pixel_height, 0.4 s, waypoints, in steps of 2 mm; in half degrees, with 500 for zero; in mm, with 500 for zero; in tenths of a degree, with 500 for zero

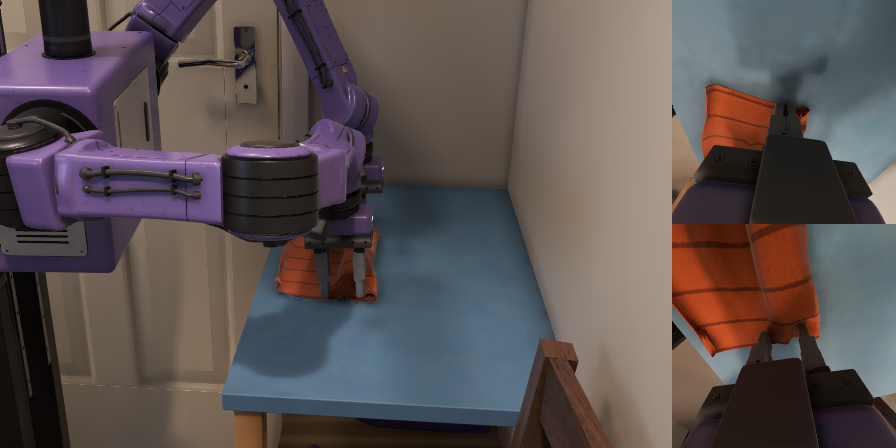R 20 578 1062, 8 100 -1, 99 -8 -10, 41. L 47 582 1276, 9 100 -1, 99 -9 -11, 4. Base. Camera 1377, 1 41 91, 100 -2 0

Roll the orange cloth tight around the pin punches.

R339289396500500500500 L357229396500500500498 B500500500
